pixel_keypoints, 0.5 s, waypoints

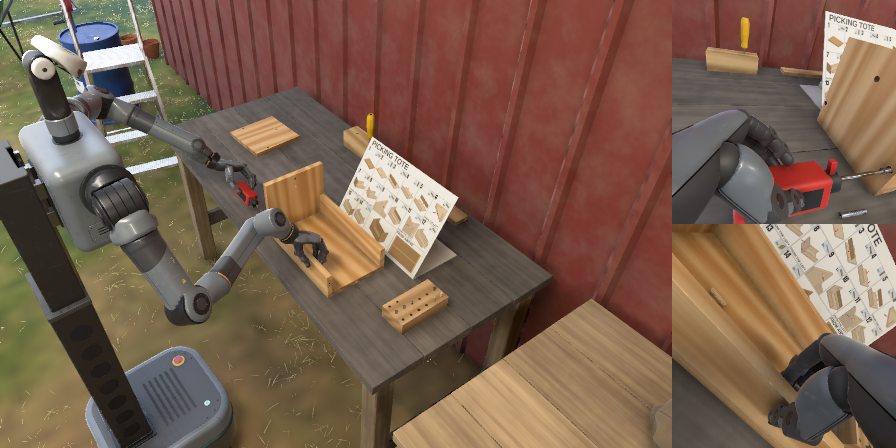R -76 116 1688, 16 87 47, 81 -39 43, 11, tips 17 33 123, 25 60 125, 6 60 124, -14 60 121. L -329 -129 1960, 41 91 -1, -82 37 -45, 31, tips 18 -25 123, 26 -69 125, 6 -75 125, -15 -72 121. Base. Camera 2048, -1 -76 -66

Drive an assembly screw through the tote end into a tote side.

R467503500472555502477551499t509549468i497468483m500483491r501491497 L395402498405449500414444496t503453476i498526489m500524489r499509498 B500500500
